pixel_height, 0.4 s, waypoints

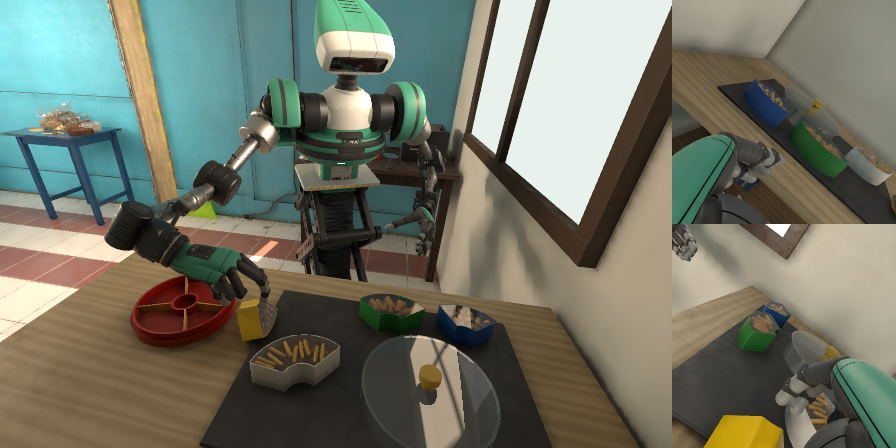R -161 380 453, 34 94 4, 94 -33 -12, 66, tips 15 6 125, 24 87 126, 6 87 125, -9 40 66, -21 39 60. L 196 396 741, -82 26 -51, -53 1 85, 96, tips 15 12 123, 21 -106 124, 4 -106 125, -13 -107 122, -28 -104 102. Base. Camera 467, 1 44 90, 100 -3 0

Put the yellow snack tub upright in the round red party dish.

R251306060499502492499t500500500i500500500m500500500r500500500l500500500 L402234071 B500500500
